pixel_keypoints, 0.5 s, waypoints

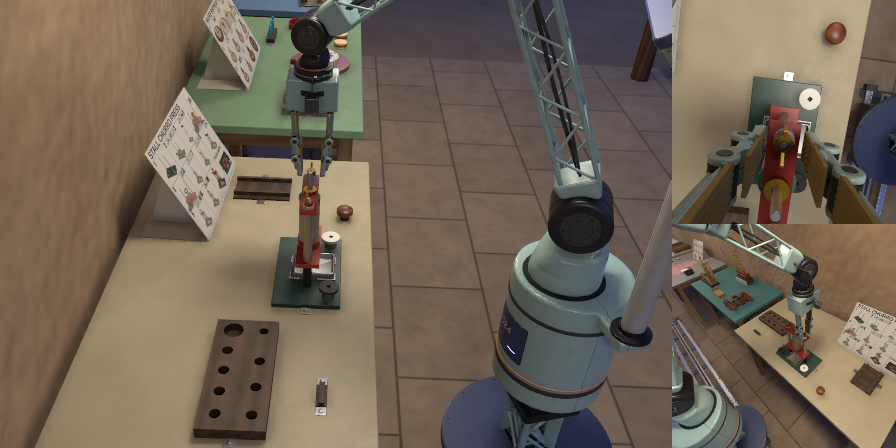R -60 -146 1771, -4 82 57, 100 4 0, 44. Base. Camera 1185, 4 -82 -57

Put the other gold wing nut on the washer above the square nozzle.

R483336511467401510496402510 B500500500
